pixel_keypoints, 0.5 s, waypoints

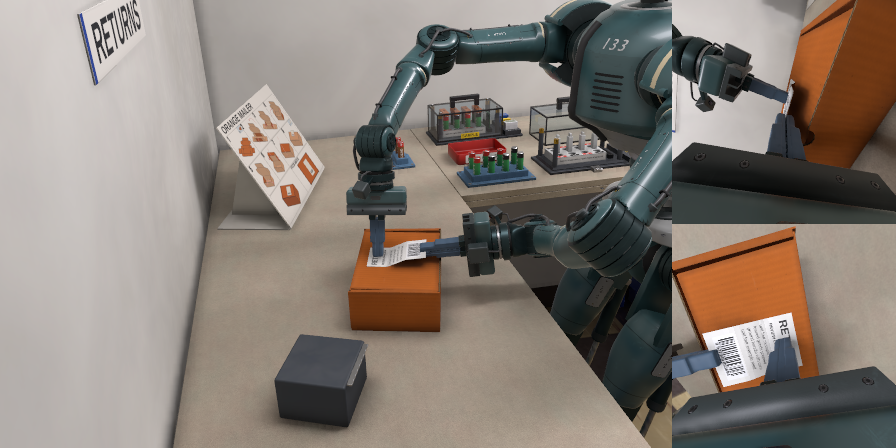R 81 50 1252, 4 97 23, -99 0 16, 0. L 172 48 1226, -97 11 22, 20 89 40, 0. Base. Camera 681, -8 -90 -43

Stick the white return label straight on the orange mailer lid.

R539449502546540501536540501 L653524499590546501587523496 B500500500
